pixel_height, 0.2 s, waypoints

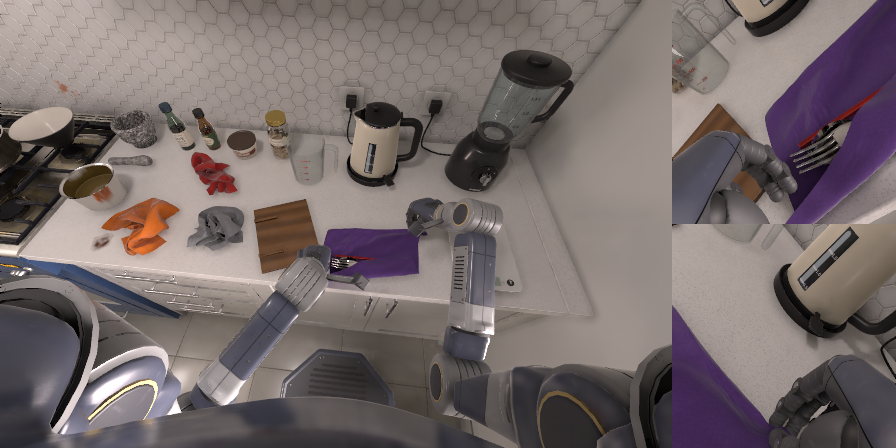R 220 608 374, 1 100 -1, -28 1 96, 0, tips 16 46 122, 21 59 125, 4 58 124, -13 55 121, -28 57 109. L -35 624 245, 0 100 -6, -6 -6 -100, 32, tips 15 -23 124, 23 -70 125, 7 -71 125, -10 -41 66, -21 -38 60. Base. Head 6 57. Camera 1095, 0 84 54, 100 0 0

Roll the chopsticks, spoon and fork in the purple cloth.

R414228488500500500501t501508497i500492498m500499500r500500500l500500500 L321275463500500500499t500500500i500500500m500501500r500500500l500500500 B500500500
